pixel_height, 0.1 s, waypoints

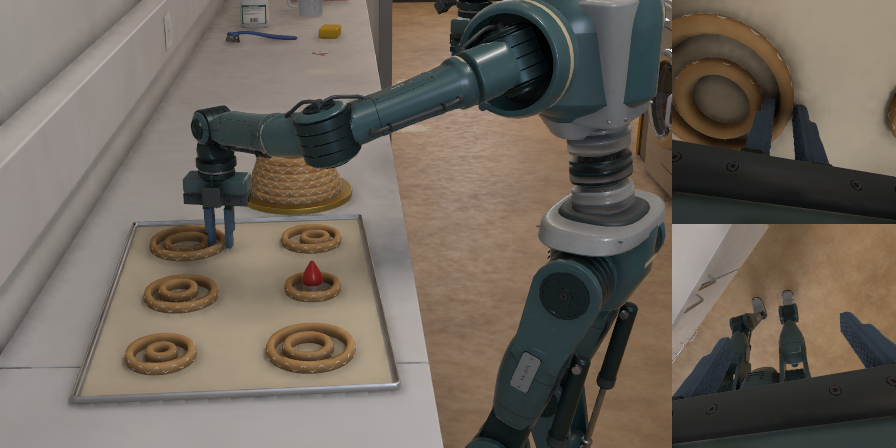R 266 468 1969, 0 100 0, 57 0 82, 110. L -212 672 1619, 0 100 0, 99 0 -14, 20. Base. Camera 689, -1 37 93, 100 1 0

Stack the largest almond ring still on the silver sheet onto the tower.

L220239018500500500489 B500500500
